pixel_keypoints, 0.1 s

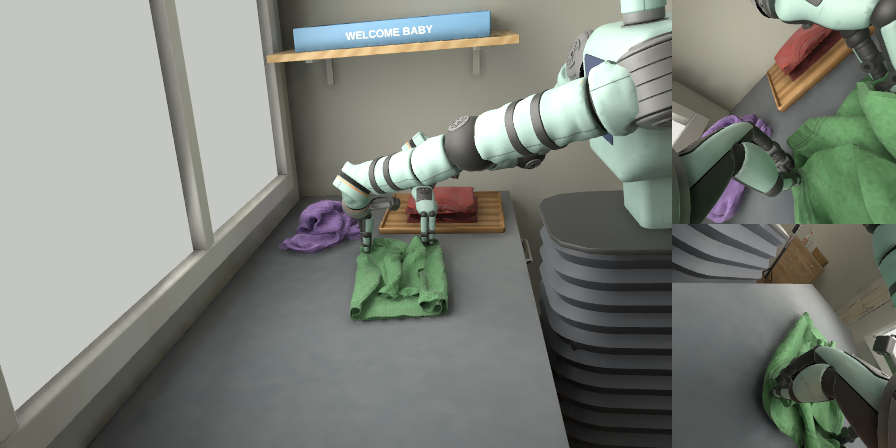R 210 32 1341, 9 94 32, -16 34 -93, 0, tips 13 41 104, 17 53 105, 3 50 105. L 70 51 1357, 9 94 32, -2 33 -95, 0, tips 11 -27 104, 17 -39 104, 6 -40 105. Base. Camera 1290, -9 -94 -32

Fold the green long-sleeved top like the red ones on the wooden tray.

R591443500592518500592522500t502518491i500487496m501492497 L526456500530534500530529500t504478492i499511494m498506496 B500500500
